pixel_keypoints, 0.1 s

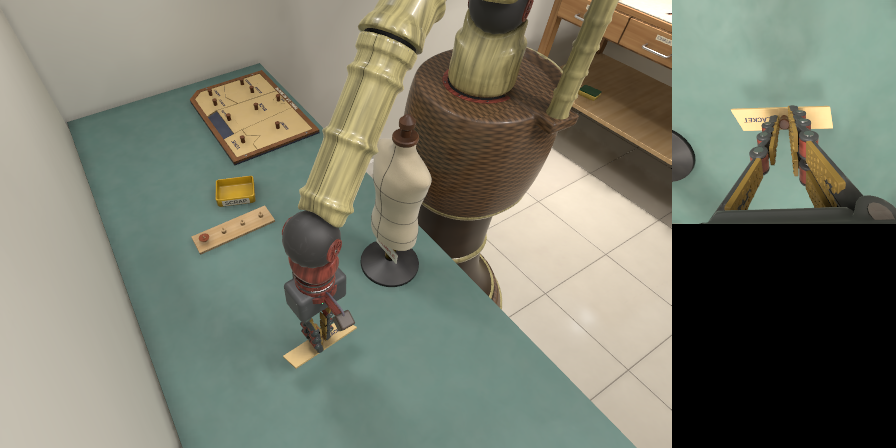R -30 207 836, 1 67 74, -80 45 -39, 12. Base. Camera 852, -1 -66 -75

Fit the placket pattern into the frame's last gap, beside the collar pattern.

R464563559473612552463623554 B500500500
